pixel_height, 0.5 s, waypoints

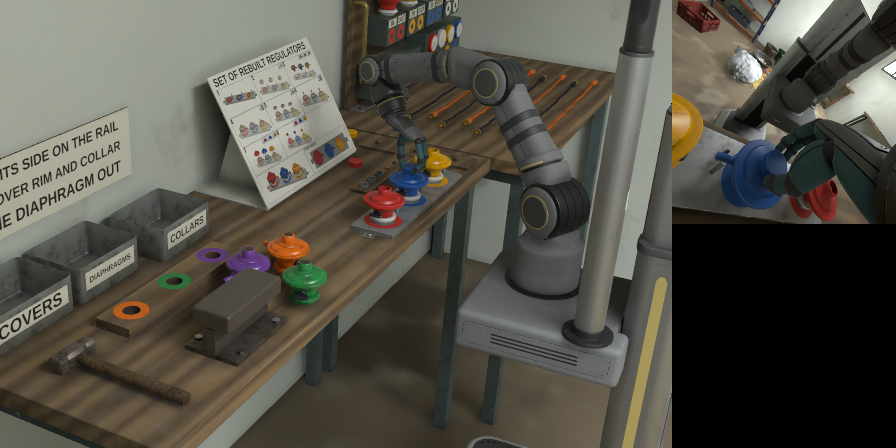R 189 760 1930, 0 100 0, 64 0 -77, 29, tips 12 18 105, 20 61 105, 5 59 106. Base. Camera 850, 2 42 91, 100 -4 0

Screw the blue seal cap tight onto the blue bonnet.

R409165088500525500483t501514496i499492498m500494497
